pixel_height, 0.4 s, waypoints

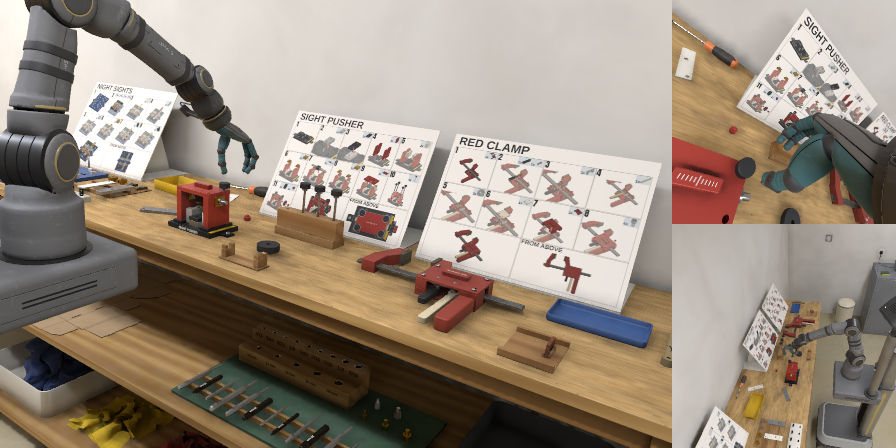R -212 271 1304, 0 100 0, 82 1 58, 42, tips 12 12 104, 20 66 106, 5 66 105. Base. Camera 422, 2 28 96, 100 -7 0

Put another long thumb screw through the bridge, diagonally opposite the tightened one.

R306169162500489499501t500500500i500500500m500500500 B500500500
